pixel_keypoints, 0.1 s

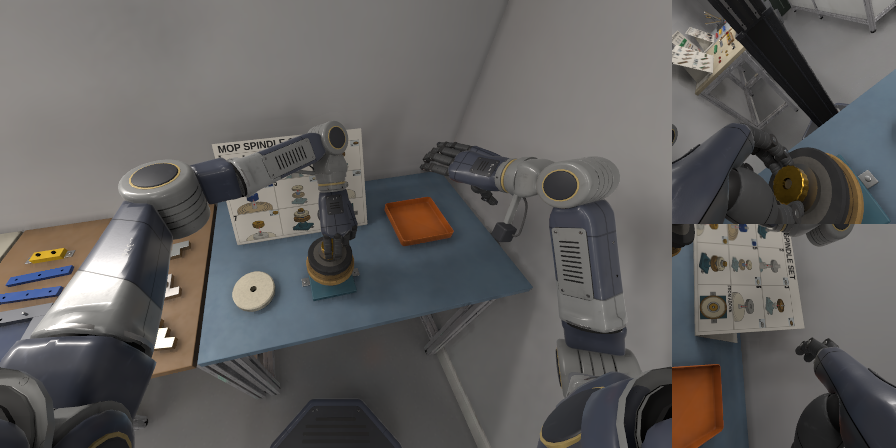R 277 -92 578, 20 7 98, -82 -53 21, 96, tips 15 -36 106, 21 130 107, 4 130 108, -13 131 104, -31 125 83. L -13 51 594, 0 66 75, -18 -74 65, 33, tips 15 -22 124, 24 -71 125, 6 -68 125, -10 -40 64, -21 -39 57. Base. Head 0 49. Camera 635, 0 -66 -75

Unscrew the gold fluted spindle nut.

R635417501t499500500i500500500m500500500r500499500l500500500 L492478500491522490495540509t505460484i497521493m500519492r500500497l501499498 B500500500 E500500
